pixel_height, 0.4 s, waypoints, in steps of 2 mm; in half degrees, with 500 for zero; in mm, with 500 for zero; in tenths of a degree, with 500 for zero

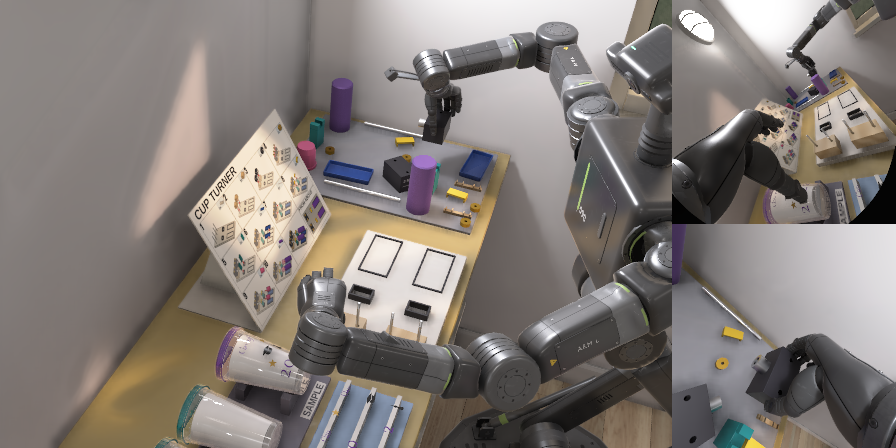R 315 1075 1743, 16 99 -5, 31 0 95, 74, tips 16 4 125, 20 93 125, 4 93 125, -13 92 122, -28 89 109. L 45 984 961, 0 89 45, -6 45 -89, 96, tips 15 12 123, 21 -106 124, 4 -106 125, -13 -107 122, -28 -104 102. Base. Camera 2029, 3 63 77, 100 -6 0

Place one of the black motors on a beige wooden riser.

R423122490500446500486t499544492i500476499m501485498r501493500 L329315522500500500500 B500500500
